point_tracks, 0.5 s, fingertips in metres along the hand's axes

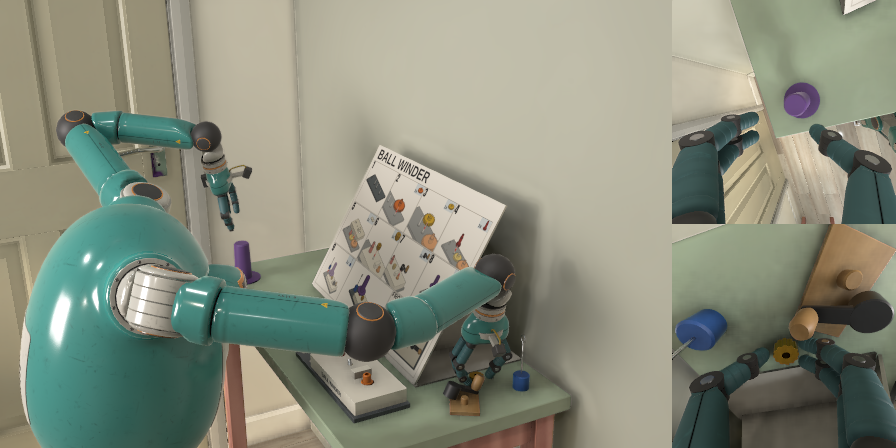R 276 290 1558, -3 86 51, -97 9 -21, 31, tips 0 -25 145, 12 24 147, -12 24 147. L -266 -19 2032, 18 80 57, 6 57 -82, 55, tips 0 37 145, 12 -35 147, -12 -36 147. Base. Camera 1722, -3 -94 -33
0: (485.1, 323.5, 1.497)
1: (489.4, 370.9, 1.563)
2: (464.6, 374.2, 1.553)
3 thumb: (0.000, -0.025, 0.145)
4 index: (0.012, 0.024, 0.147)
5 middle: (-0.012, 0.024, 0.147)
10: (217.7, 176.1, 1.964)
11: (229.3, 224.2, 2.002)
12: (230.7, 207.4, 2.063)
13 thumb: (0.000, 0.037, 0.145)
14 index: (0.012, -0.035, 0.147)
15 middle: (-0.012, -0.036, 0.147)
base: (0.000, 0.000, 0.000)

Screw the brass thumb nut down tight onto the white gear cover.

0: (485.0, 325.7, 1.498)
1: (483.5, 373.8, 1.562)
2: (470.5, 375.5, 1.557)
3 thumb: (0.000, -0.020, 0.145)
4 index: (0.012, 0.015, 0.147)
5 middle: (-0.012, 0.015, 0.147)
10: (217.6, 176.1, 1.964)
11: (229.3, 224.1, 2.002)
12: (230.6, 207.4, 2.063)
13 thumb: (0.000, 0.037, 0.146)
15 middle: (-0.012, -0.035, 0.147)
